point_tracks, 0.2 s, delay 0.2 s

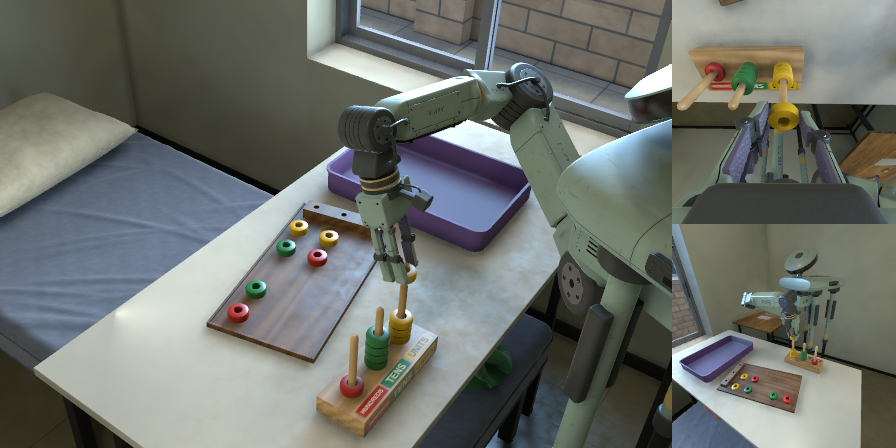R 110 67 1326, 25 87 43, 58 -49 65, 39. Base. Camera 1065, 2 -79 -61
0: (384.9, 199.9, 1.275)
1: (391.9, 272.9, 1.307)
2: (410.5, 254.3, 1.345)
base: (0.000, 0.000, 0.000)

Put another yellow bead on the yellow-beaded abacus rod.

0: (385.9, 202.0, 1.275)
1: (394.7, 273.6, 1.309)
2: (410.4, 258.0, 1.341)
